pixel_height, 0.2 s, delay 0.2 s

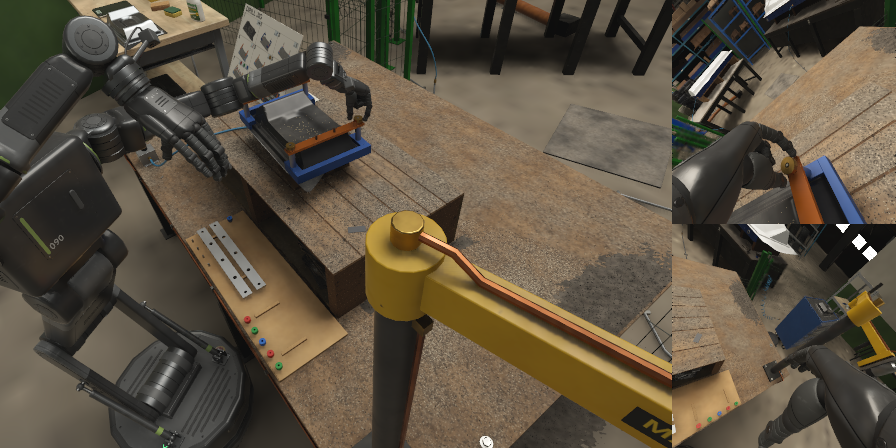R -271 452 595, -1 100 0, 94 0 -33, 96, tips 15 -12 123, 21 106 124, 4 106 125, -13 107 122, -28 104 102. L 24 694 1086, -1 100 0, -82 0 -57, 6, tips -2 -33 125, 31 -63 126, 7 -45 75, -10 -41 67, -22 -40 60. Base. Camera 1090, -4 73 69, 100 5 0

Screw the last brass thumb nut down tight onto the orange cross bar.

R194159639 L356116396500500500510t519507499i483495499m500500499r500500500l500500500 B500500500
